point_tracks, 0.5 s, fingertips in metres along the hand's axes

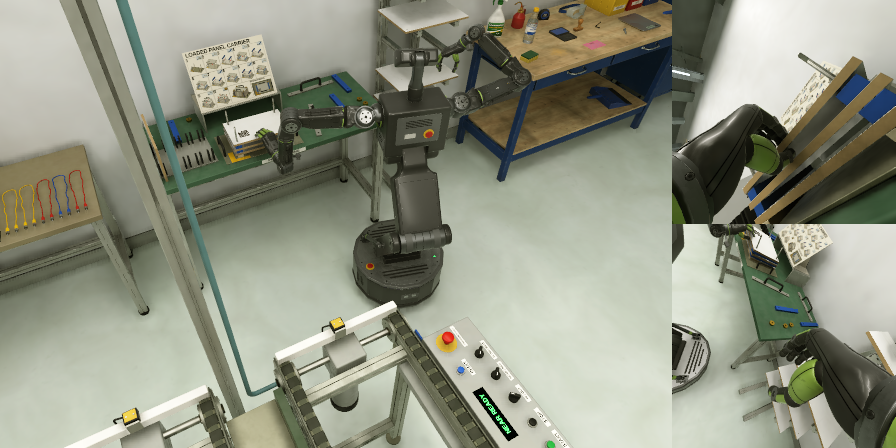R 544 -759 2448, 1 68 74, -97 -17 17, 51, tips 15 14 124, 21 79 125, 4 80 125, -13 80 121, -28 82 110. L -366 -437 2481, -66 -33 67, 4 88 48, 10, tips 17 -35 123, 19 -61 125, 4 -60 124, -12 -60 121, -27 -63 109. Base. Camera 2442, -1 -68 -73
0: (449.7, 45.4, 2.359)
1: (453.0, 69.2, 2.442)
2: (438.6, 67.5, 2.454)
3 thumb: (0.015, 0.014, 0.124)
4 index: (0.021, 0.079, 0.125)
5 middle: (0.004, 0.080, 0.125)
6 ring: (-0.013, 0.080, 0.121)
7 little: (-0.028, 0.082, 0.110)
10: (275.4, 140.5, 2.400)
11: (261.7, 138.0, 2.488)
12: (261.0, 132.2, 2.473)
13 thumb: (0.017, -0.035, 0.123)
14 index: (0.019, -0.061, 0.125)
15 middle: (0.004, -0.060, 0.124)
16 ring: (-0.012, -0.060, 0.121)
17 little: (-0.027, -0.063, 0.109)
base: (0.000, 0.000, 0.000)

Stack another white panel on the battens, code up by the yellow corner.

0: (449.9, 45.5, 2.358)
1: (453.2, 69.3, 2.441)
2: (438.7, 67.6, 2.453)
4 index: (0.021, 0.080, 0.125)
5 middle: (0.005, 0.080, 0.126)
10: (279.0, 145.8, 2.367)
11: (264.9, 142.7, 2.454)
12: (264.3, 137.5, 2.441)
13 thumb: (0.016, -0.035, 0.123)
14 index: (0.020, -0.060, 0.125)
15 middle: (0.004, -0.061, 0.125)
16 ring: (-0.012, -0.062, 0.121)
17 little: (-0.027, -0.064, 0.109)
